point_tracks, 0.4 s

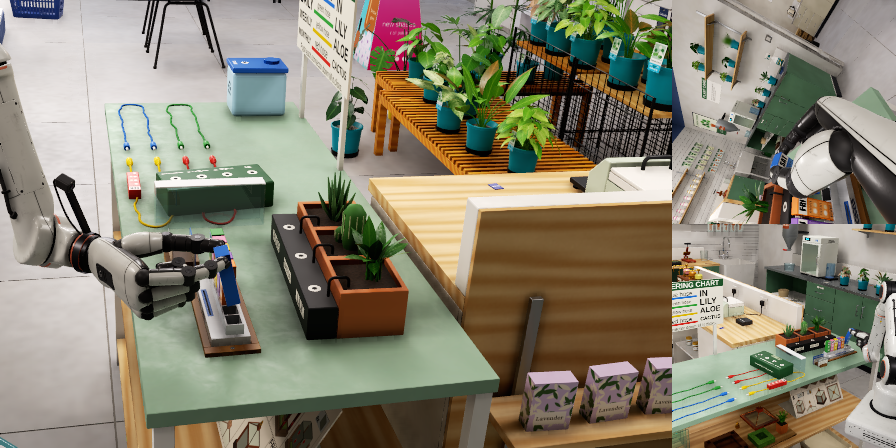R -185 49 1361, 97 -15 20, 25 60 -76, 8, tips 21 46 176, 22 86 178, 9 64 89, -14 61 80, -31 59 72. Base. Camera 773, 7 -91 -41
0: (133.7, 267.9, 1.338)
1: (212.1, 249.2, 1.372)
2: (214.9, 260.9, 1.351)
3: (0.021, 0.046, 0.176)
4: (0.022, 0.086, 0.178)
5: (0.009, 0.064, 0.089)
6: (-0.014, 0.061, 0.080)
7: (-0.031, 0.059, 0.072)
base: (0.000, 0.000, 0.000)

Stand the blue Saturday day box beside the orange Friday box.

0: (135.7, 274.6, 1.353)
1: (213.5, 257.1, 1.385)
2: (215.5, 265.4, 1.370)
3: (0.024, 0.071, 0.168)
4: (0.026, 0.062, 0.169)
6: (-0.014, 0.062, 0.079)
7: (-0.030, 0.059, 0.073)
